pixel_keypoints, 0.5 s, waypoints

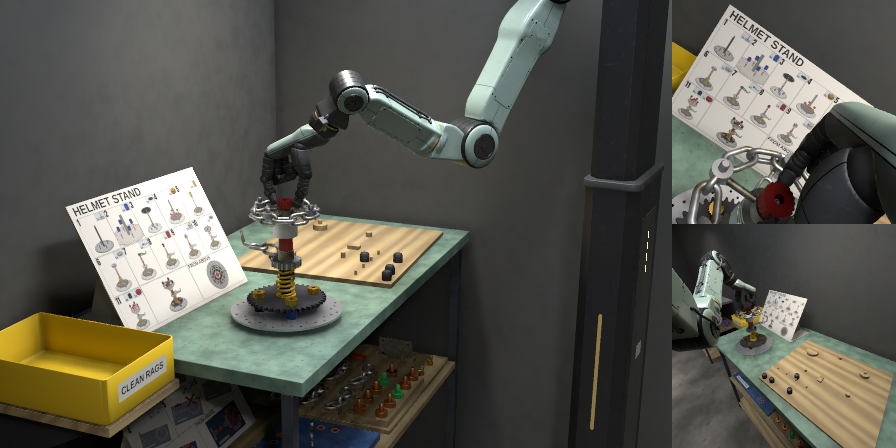R -106 -54 2035, -6 98 21, -90 -15 42, 20, tips 18 29 149, 20 82 150, 8 54 76, -14 52 67. Camera 763, 0 -96 -27

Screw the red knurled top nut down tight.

R447375502459460507437461492t500498500i500501500m500500506r500499505
